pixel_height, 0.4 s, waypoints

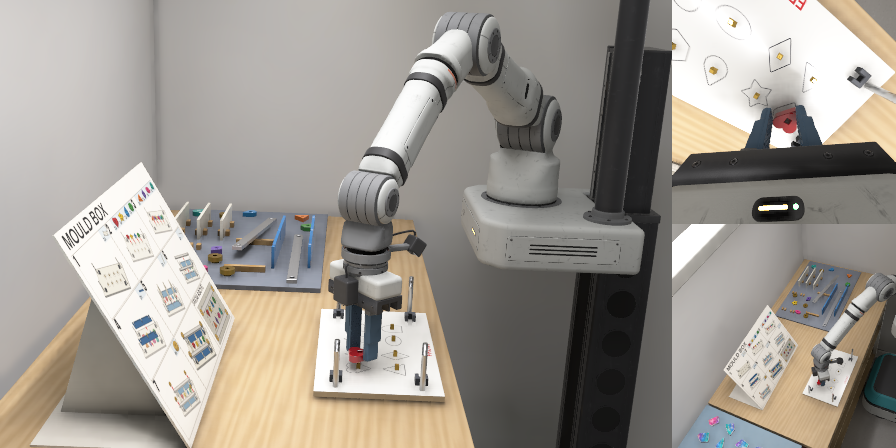R 56 496 1132, 0 100 0, 61 0 -79, 29. Base. Camera 537, 1 27 96, 100 -4 0

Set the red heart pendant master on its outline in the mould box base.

R360350035499501501472 B500500500
